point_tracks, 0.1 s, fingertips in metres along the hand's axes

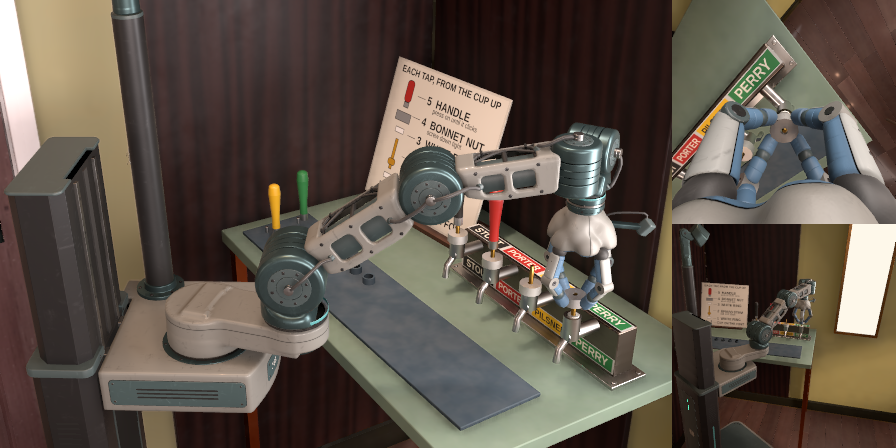R 397 114 1581, 2 89 46, -86 25 -44, 32, tips 0 -25 157, 26 0 157, 0 26 157, -26 0 157. Base. Camera 1011, -2 -89 -46
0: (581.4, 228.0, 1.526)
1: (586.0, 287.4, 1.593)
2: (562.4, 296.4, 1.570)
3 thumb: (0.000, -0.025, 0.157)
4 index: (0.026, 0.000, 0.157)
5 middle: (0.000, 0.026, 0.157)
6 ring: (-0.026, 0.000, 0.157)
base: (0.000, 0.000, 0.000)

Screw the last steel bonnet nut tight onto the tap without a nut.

0: (581.2, 231.2, 1.528)
1: (582.5, 291.6, 1.592)
2: (565.6, 298.0, 1.576)
3 thumb: (0.000, -0.016, 0.153)
4 index: (0.011, 0.001, 0.151)
5 middle: (0.000, 0.010, 0.150)
6 ring: (-0.010, 0.001, 0.149)
